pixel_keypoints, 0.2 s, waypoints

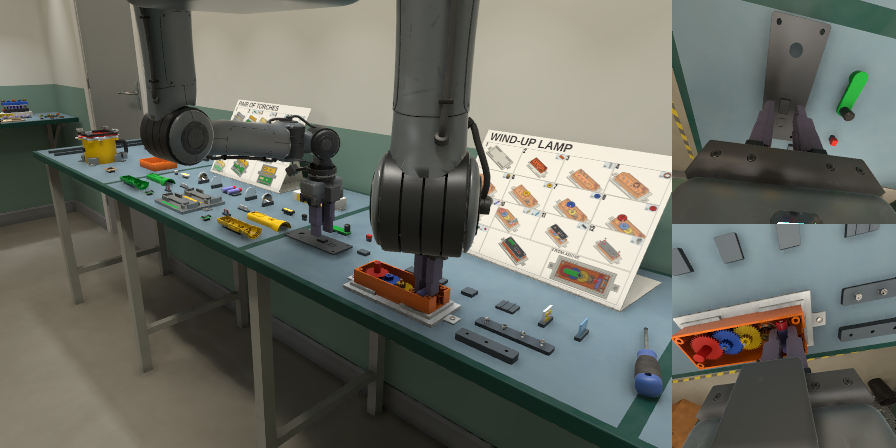R 164 113 872, 0 94 34, 70 24 -67, 13. L -34 12 1156, -1 94 34, 70 -24 67, 28. Base. Camera 1245, 0 -94 -34

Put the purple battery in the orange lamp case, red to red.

R594503503584593498594599507 L485433500
